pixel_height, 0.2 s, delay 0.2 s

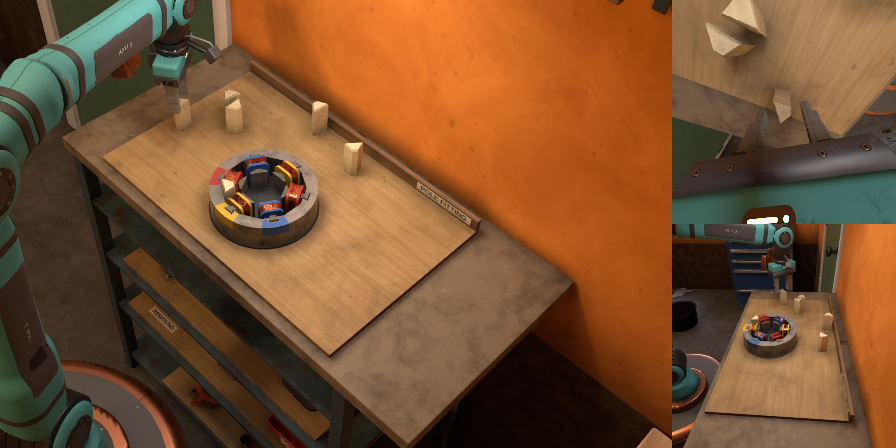R -253 1107 1266, 0 100 0, -14 0 -99, 46. Camera 1197, 4 76 65, 100 -5 0

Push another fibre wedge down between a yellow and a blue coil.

R178099085500500500460
